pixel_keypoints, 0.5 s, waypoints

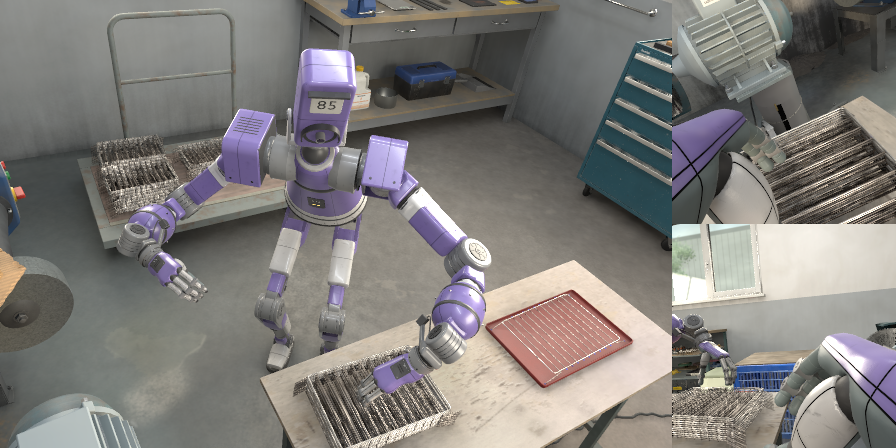R -349 164 1359, 72 59 36, 32 17 -93, 36, tips 15 21 124, 21 72 126, 4 72 125, -12 73 122. L 105 393 1275, -19 63 75, 90 -19 38, 86, tips 15 4 124, 21 -97 125, 4 -98 125, -13 -98 121. Base. Camera 1738, 10 -79 -60

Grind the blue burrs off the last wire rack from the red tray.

R326554500364588503365599497t500500500m500500500r500501500 L558700489561723489526742491t500500500i500501500m500500500r500501500 B500500500
